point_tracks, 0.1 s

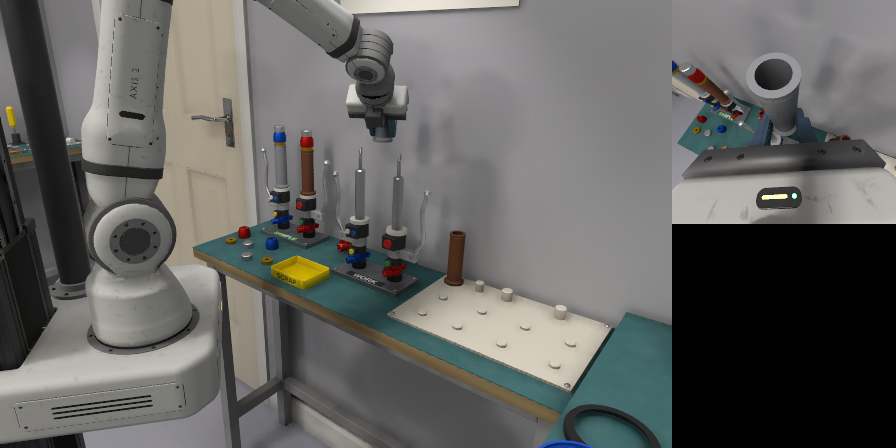R 97 -195 1024, 19 38 91, 97 10 -24, 31. Camera 499, 0 -94 -35
0: (375.2, 93.5, 0.915)
1: (369.8, 128.4, 1.030)
2: (394.1, 129.7, 1.018)

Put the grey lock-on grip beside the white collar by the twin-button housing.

0: (359.3, 92.4, 0.923)
1: (355.6, 127.7, 1.036)
2: (375.2, 128.5, 1.028)
